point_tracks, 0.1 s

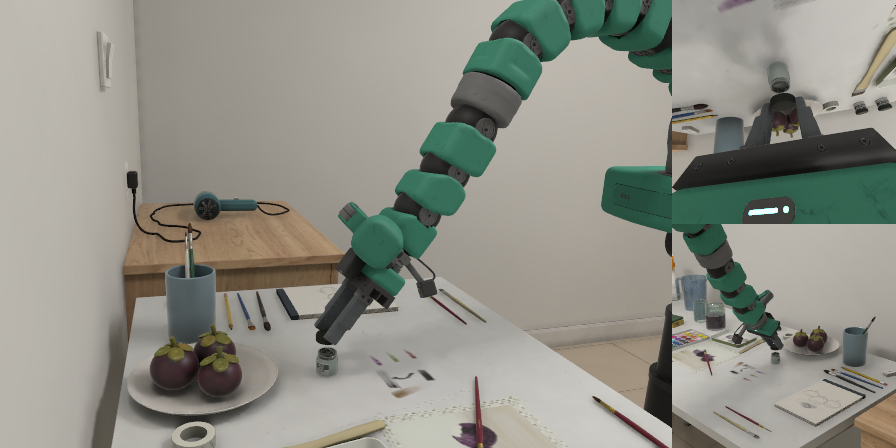R -10 151 775, -60 80 -5, 35 21 -91, 32. Camera 385, 3 -98 -22
0: (378.1, 261.1, 0.781)
1: (322.2, 320.8, 0.799)
2: (334.5, 335.0, 0.752)

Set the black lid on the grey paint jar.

0: (378.5, 264.3, 0.782)
1: (323.8, 325.1, 0.795)
2: (333.7, 336.7, 0.757)
